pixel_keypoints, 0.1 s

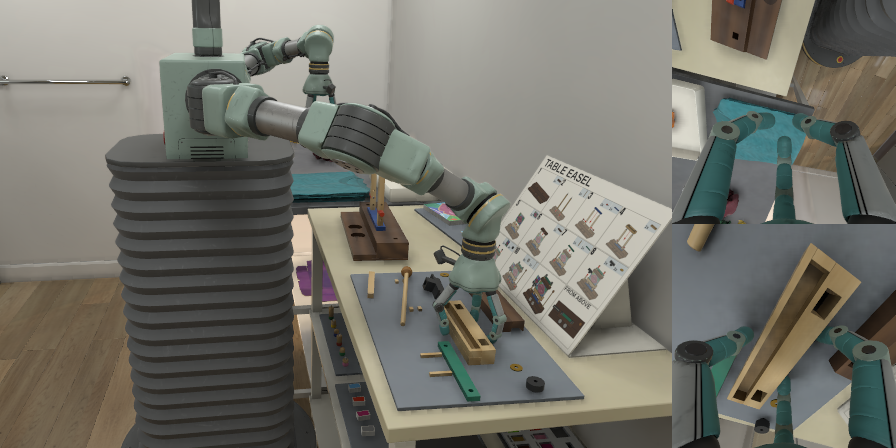R 254 196 1091, -2 94 33, 99 -2 12, 78, tips 0 -47 147, 41 23 146, -40 23 147. L -53 -298 1721, -2 94 33, -58 26 -77, 24, tips 0 20 147, 18 -10 147, -18 -10 146. Base. Camera 571, 2 -94 -33

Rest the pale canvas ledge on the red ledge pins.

R638568500605656500657651501t500500500i500500500m500500500 L482290500477352500486349500t500500500i500501500m500500500 B500500500
